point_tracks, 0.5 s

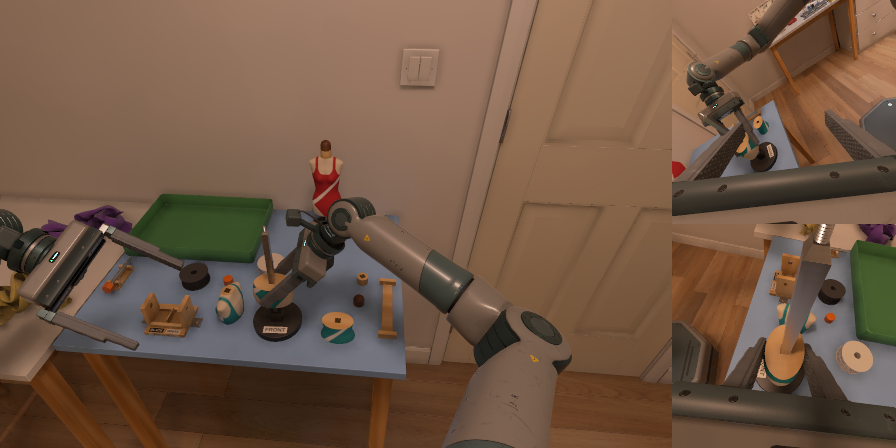R -140 139 836, -65 59 48, 5 -60 80, 56. L -290 124 630, 88 43 18, -29 81 -51, 128. Base. Camera 719, -1 -80 -60
0: (303.9, 258.0, 0.778)
1: (265.8, 302.5, 0.805)
2: (272.3, 275.9, 0.866)
10: (77.8, 269.7, 0.608)
11: (127.1, 345.5, 0.592)
12: (176.1, 260.8, 0.667)
base: (0.000, 0.000, 0.000)

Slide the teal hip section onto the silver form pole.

0: (304.2, 261.0, 0.782)
1: (264.7, 312.0, 0.795)
2: (274.2, 272.7, 0.885)
